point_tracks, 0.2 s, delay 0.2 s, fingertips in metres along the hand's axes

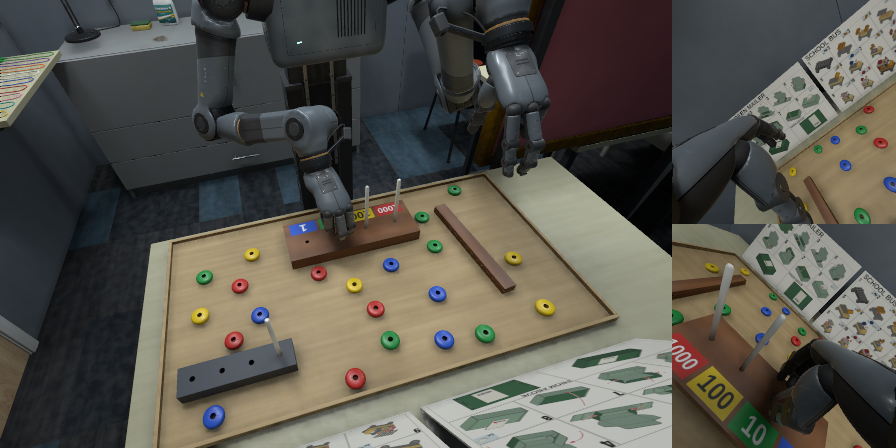R 5 1 775, 3 66 75, 42 68 -61, 32, tips 17 21 123, 26 71 125, 6 70 124, -13 41 65. L 247 -123 548, 4 69 72, -26 -69 68, 96, tips 17 13 122, 29 -106 123, 6 -107 125, -13 -40 67. Base. Camera 631, -4 -69 -72
0: (335.6, 183.1, 0.684)
1: (332.2, 215.7, 0.790)
2: (342.3, 231.7, 0.759)
3 thumb: (0.017, 0.021, 0.123)
4 index: (0.026, 0.071, 0.125)
5 middle: (0.006, 0.070, 0.124)
6 ring: (-0.013, 0.041, 0.065)
10: (518.3, 66.5, 0.462)
11: (473.1, 125.6, 0.588)
12: (515.4, 165.6, 0.509)
13 thumb: (0.017, 0.013, 0.122)
14 index: (0.029, -0.106, 0.123)
15 middle: (0.006, -0.107, 0.125)
16 ring: (-0.013, -0.040, 0.067)
base: (0.000, 0.000, 0.000)

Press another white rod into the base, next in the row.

0: (334.9, 174.2, 0.667)
1: (331.6, 208.8, 0.772)
2: (340.5, 223.2, 0.745)
3 thumb: (0.017, 0.026, 0.123)
4 index: (0.026, 0.068, 0.125)
5 middle: (0.006, 0.068, 0.124)
6 ring: (-0.013, 0.040, 0.066)
10: (518.8, 67.9, 0.461)
11: (473.4, 126.7, 0.587)
12: (515.7, 167.1, 0.508)
16 ring: (-0.013, -0.040, 0.066)
